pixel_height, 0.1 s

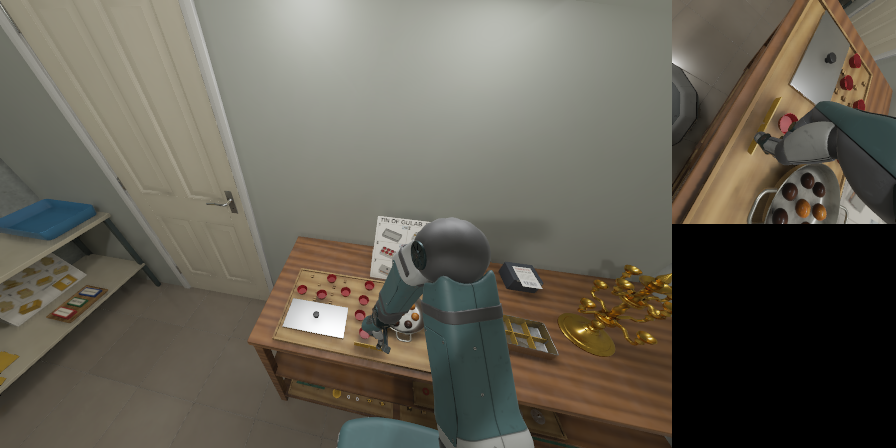R 162 804 368, 52 86 -4, -74 47 47, 0, tips 50 47 117, 20 47 121, 6 40 64. Base. Camera 890, 0 63 78, 100 0 0

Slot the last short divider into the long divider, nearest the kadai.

R380336086500500500500t500500500i500501500m500501501 B500500500
